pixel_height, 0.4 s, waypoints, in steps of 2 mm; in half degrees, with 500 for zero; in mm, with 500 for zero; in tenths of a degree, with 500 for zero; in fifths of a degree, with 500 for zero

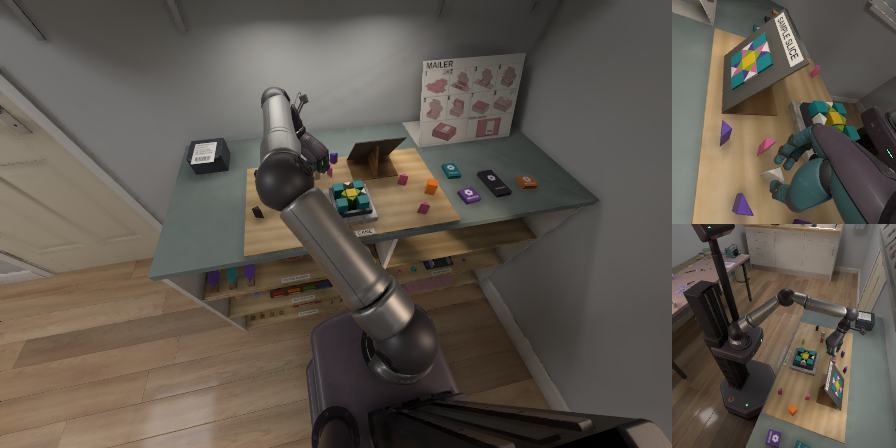R -66 531 625, -6 99 15, 90 12 -42, 20, tips 15 29 124, 24 64 126, 6 64 125, -10 40 66, -21 39 60. Base. Head -12 54. Camera 1418, 0 81 58, 100 0 0

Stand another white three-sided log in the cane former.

R316167438500501500486t500506500i500490500m500492500r500500500l500500500 B500500500
